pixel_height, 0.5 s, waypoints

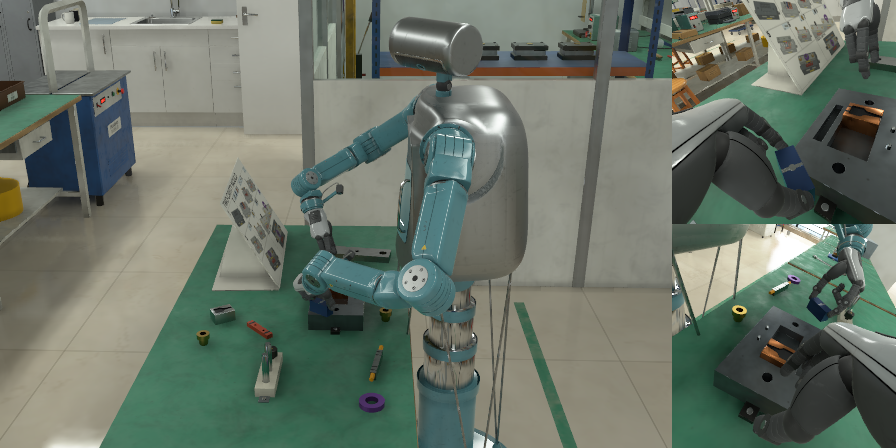R -19 881 1940, 34 94 -1, -6 1 -100, 34, tips 15 13 124, 15 80 126, 6 43 74. L -49 888 1679, 33 86 40, 78 -1 -62, 33, tips 14 -13 125, 15 -79 126, 6 -45 62. Base. Camera 983, 0 38 93, 100 1 0

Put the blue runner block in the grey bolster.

R332255101500500500501t500500500i500501500m500500500 L333276111502441500485t503483497i502516498m500500500
